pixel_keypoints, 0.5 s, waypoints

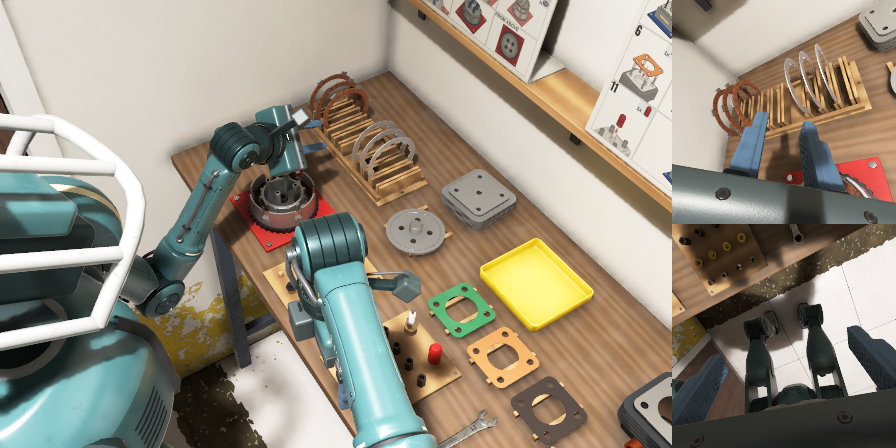R -6 160 870, 1 66 75, 32 71 -63, 110. L -36 -158 1289, 58 -18 79, 25 97 4, 30. Base. Camera 1047, 0 -66 -75

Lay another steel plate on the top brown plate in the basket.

R493609500 L484413489517402497519363481 B500500500
